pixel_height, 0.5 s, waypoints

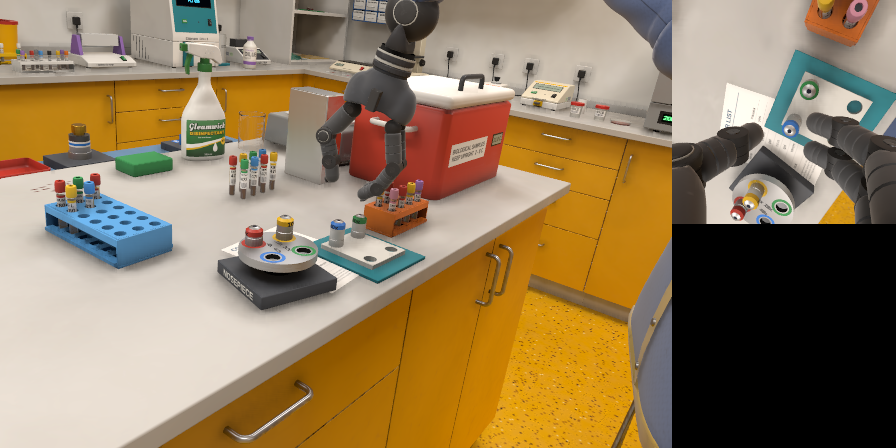R 51 256 876, -22 97 6, 92 23 -33, 40, tips 0 -32 177, 15 31 178, -15 31 178. Base. Camera 380, 4 36 93, 99 -10 0

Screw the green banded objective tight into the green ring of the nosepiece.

R360189097500431473499t500500500i500500500m500501500 B500500500
